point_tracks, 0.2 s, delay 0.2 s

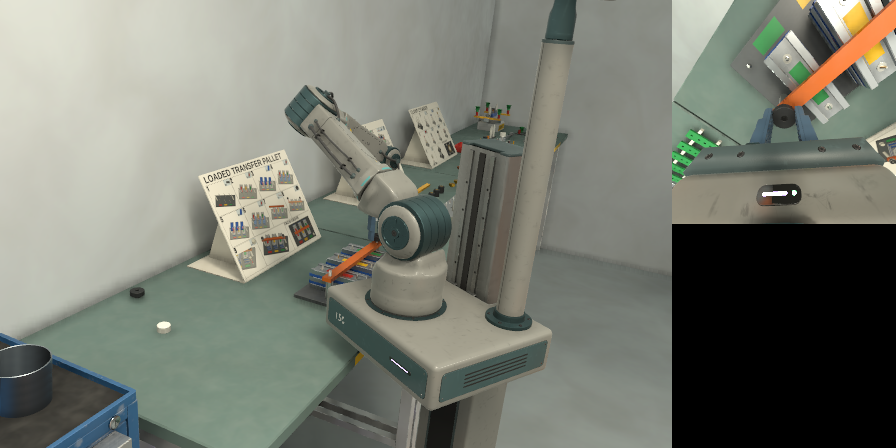R 118 32 1738, -6 95 32, -91 7 -40, 31. Base. Camera 691, 7 -94 -33
0: (380.4, 193.8, 1.700)
1: (384.6, 233.7, 1.748)
2: (368.8, 235.1, 1.728)
base: (0.000, 0.000, 0.000)

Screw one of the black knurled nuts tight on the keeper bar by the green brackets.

0: (378.7, 193.1, 1.702)
1: (385.4, 235.8, 1.729)
2: (365.4, 231.4, 1.754)
